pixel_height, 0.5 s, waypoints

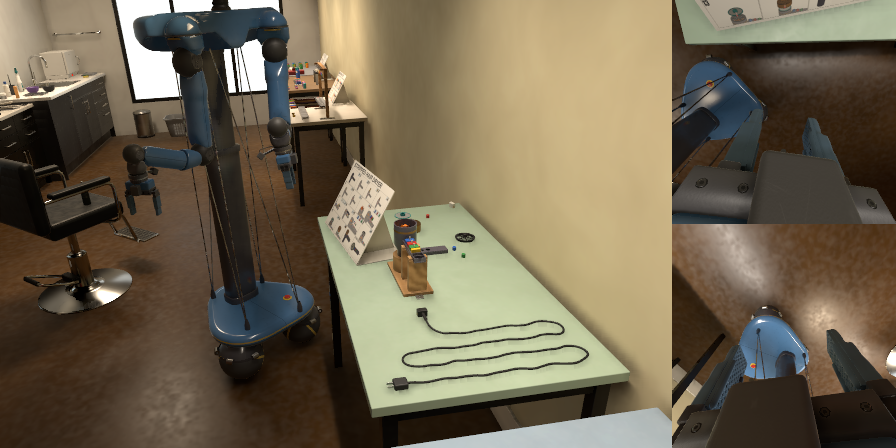R -756 696 1804, 0 100 0, -99 0 16, 94. L -207 643 1889, 14 99 -3, -7 -2 -100, 48. Base. Camera 886, -2 40 92, 100 5 0

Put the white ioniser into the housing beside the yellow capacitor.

R145210189 L290183243 B479631474
